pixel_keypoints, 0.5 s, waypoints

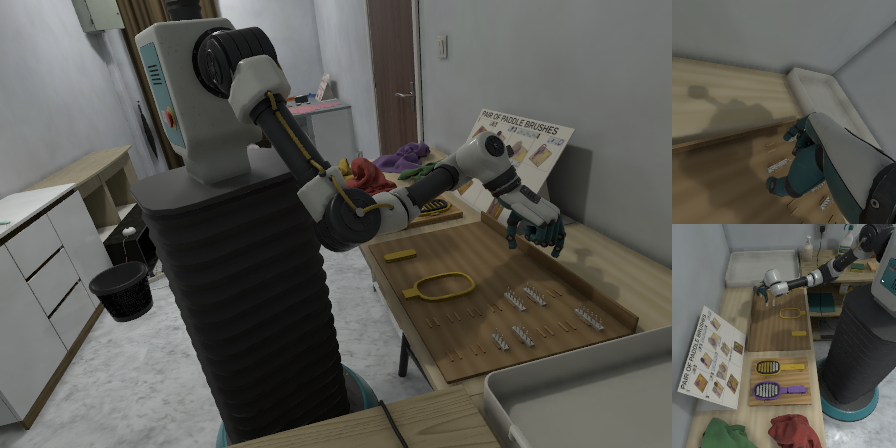R 405 47 763, 14 89 43, 78 17 -60, 42, tips 15 7 124, 15 86 126, 6 44 74, -10 40 66, -21 39 60. Base. Camera 525, -14 -89 -42

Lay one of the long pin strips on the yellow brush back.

R762506353738583375763609349t500500500i500500500m500500499r500500499l500500500 B500500500
